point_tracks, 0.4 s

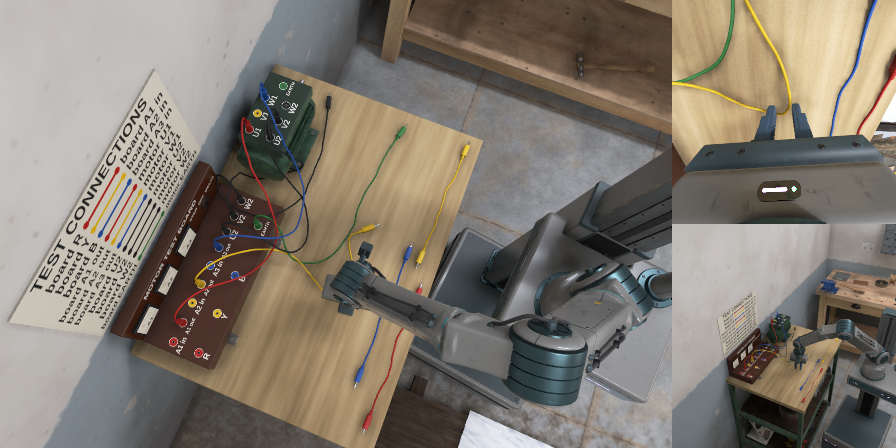R 27 167 1139, -2 26 97, 97 25 -4, 23. Base. Camera 1171, 2 -27 -96
0: (349.8, 290.3, 1.023)
1: (337.9, 294.8, 1.140)
2: (356.3, 299.7, 1.138)
base: (0.000, 0.000, 0.000)

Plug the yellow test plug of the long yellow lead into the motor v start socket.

0: (350.0, 289.8, 1.016)
1: (337.9, 294.4, 1.133)
2: (356.5, 299.3, 1.131)
